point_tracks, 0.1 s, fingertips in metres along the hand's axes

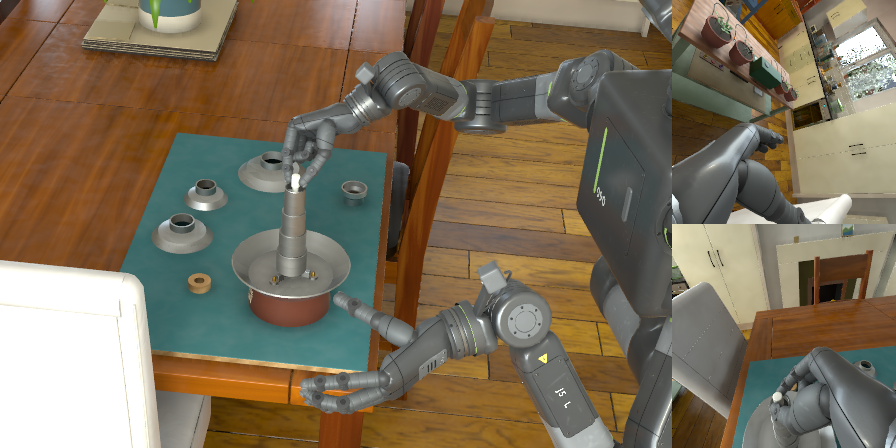R -63 -76 1776, -32 94 -10, -90 -28 33, 3, tips 15 32 124, 16 56 126, 6 46 63, -10 43 55, -22 41 51. L -10 137 1285, -95 -22 23, 31 -81 51, 96, tips 15 12 123, 21 -106 124, 4 -106 125, -13 -107 122, -28 -104 102. Base. Camera 1958, 6 -83 -55
0: (319.6, 104.8, 1.788)
1: (301.6, 177.2, 1.773)
2: (288.5, 173.3, 1.780)
3 thumb: (0.015, 0.032, 0.124)
4 index: (0.016, 0.056, 0.126)
5 middle: (0.006, 0.046, 0.063)
6 ring: (-0.010, 0.043, 0.055)
7 little: (-0.022, 0.041, 0.051)
10: (427.9, 368.3, 1.257)
11: (341.9, 300.0, 1.314)
12: (310.6, 386.9, 1.255)
13 thumb: (0.015, 0.012, 0.123)
14 index: (0.021, -0.106, 0.124)
15 middle: (0.004, -0.106, 0.125)
16 ring: (-0.013, -0.107, 0.122)
17 little: (-0.028, -0.104, 0.102)
base: (0.000, 0.000, 0.000)

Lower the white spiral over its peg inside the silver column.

0: (319.4, 105.9, 1.789)
1: (300.5, 178.0, 1.775)
2: (289.3, 174.7, 1.781)
3 thumb: (0.016, 0.034, 0.123)
4 index: (0.016, 0.054, 0.125)
5 middle: (0.006, 0.045, 0.064)
6 ring: (-0.010, 0.043, 0.056)
7 little: (-0.021, 0.041, 0.051)
10: (427.8, 368.3, 1.257)
11: (341.9, 300.0, 1.314)
12: (310.5, 386.9, 1.255)
